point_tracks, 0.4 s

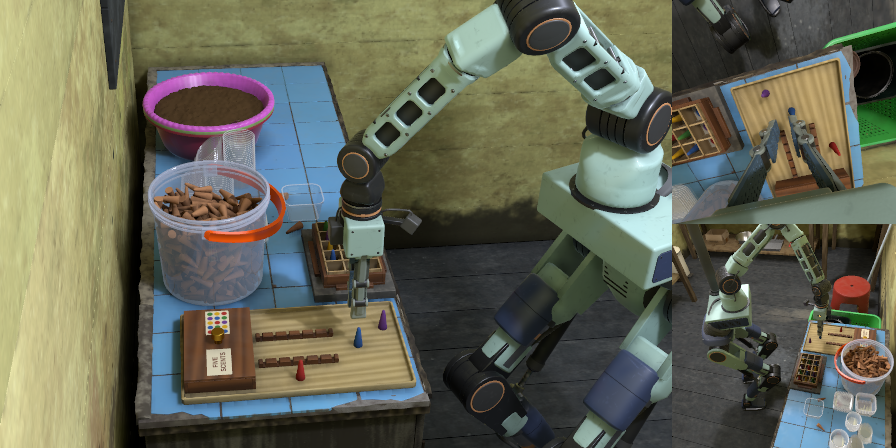R 35 131 1682, -3 84 54, 14 54 -83, 20. Base. Camera 1109, 3 -84 -54
0: (358.9, 241.7, 1.617)
1: (354.2, 293.6, 1.699)
2: (357.9, 308.0, 1.666)
base: (0.000, 0.000, 0.000)

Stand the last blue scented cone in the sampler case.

0: (361.0, 251.8, 1.609)
1: (356.3, 303.7, 1.690)
2: (360.1, 318.3, 1.657)
